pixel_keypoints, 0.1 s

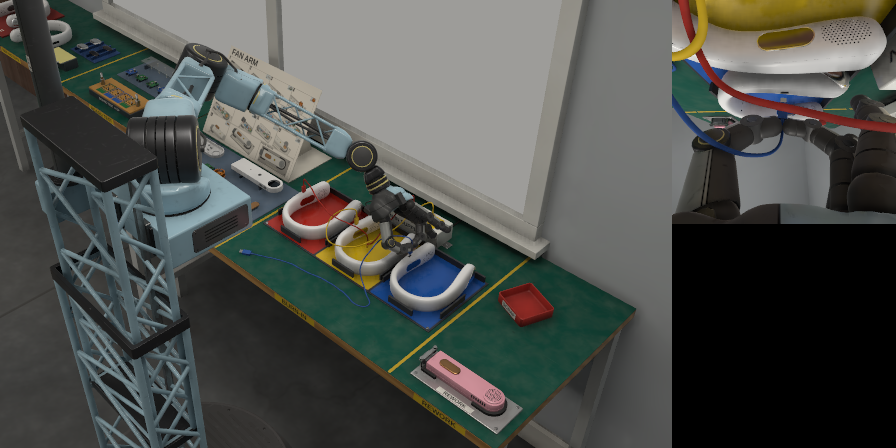R 205 62 2178, 50 86 11, 72 -48 51, 0, tips 0 -14 159, 30 95 176, 0 8 159, -30 101 174. Base. Camera 1489, 0 -78 -62

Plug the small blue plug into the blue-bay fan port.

R551476504573536501578530501t500510494i500500500m500486492r500506496 B500500500
